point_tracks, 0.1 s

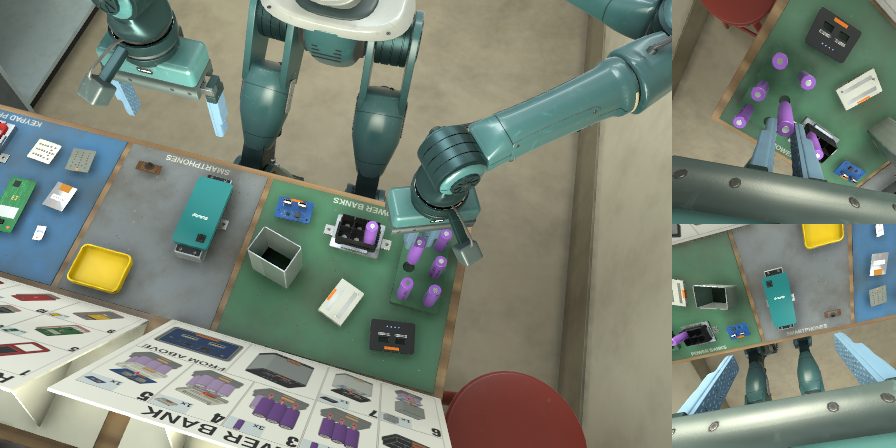R -206 -141 689, -4 44 90, -97 -25 8, 110. L 120 22 782, -4 44 90, -99 10 -9, 17. Base. Camera 815, 4 -44 -90
0: (149.4, 44.4, 0.581)
1: (223.0, 125.2, 0.684)
2: (127.8, 102.1, 0.694)
10: (434.5, 197.7, 0.674)
11: (405.2, 239.1, 0.780)
12: (430.0, 236.5, 0.784)
base: (0.000, 0.000, 0.000)

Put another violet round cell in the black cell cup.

0: (149.4, 44.3, 0.581)
1: (223.0, 125.2, 0.684)
2: (127.8, 102.0, 0.694)
10: (430.9, 178.4, 0.645)
11: (403.6, 223.9, 0.751)
12: (424.2, 221.5, 0.754)
